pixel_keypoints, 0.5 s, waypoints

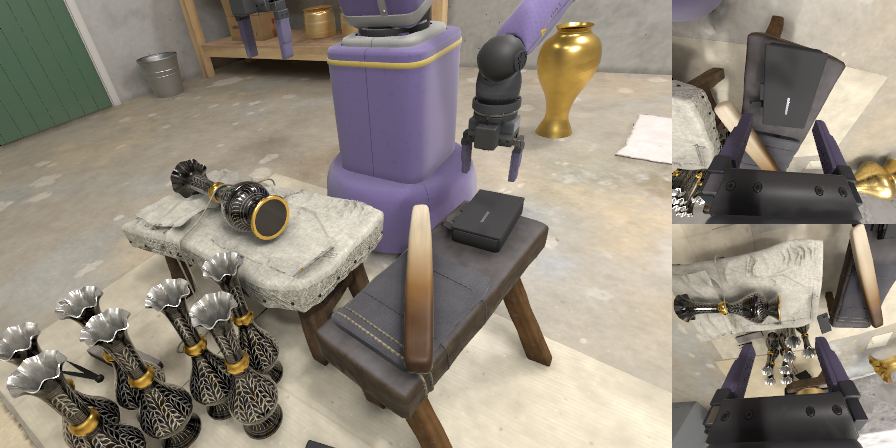R -106 -273 601, 13 81 58, 80 26 -55, 68. L 261 -93 657, 13 82 57, 80 26 -55, 68. Camera 699, -13 -81 -57

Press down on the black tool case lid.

R412119500413237500452239500 L670226446689350452634341455
